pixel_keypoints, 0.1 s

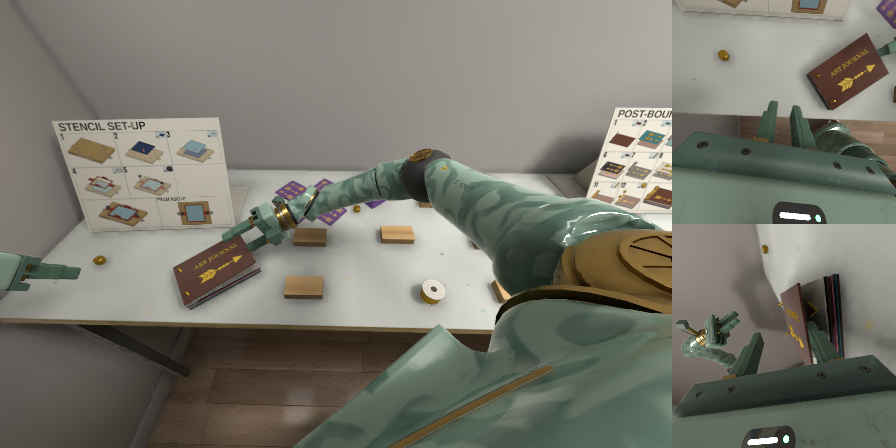R -244 48 593, -88 48 -6, 23 53 82, 60. L -478 83 422, 8 25 96, 98 13 -12, 19. Base. Head -34 47. Camera 537, 0 -68 -73

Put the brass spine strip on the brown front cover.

R448488508 L129561500 B500500500
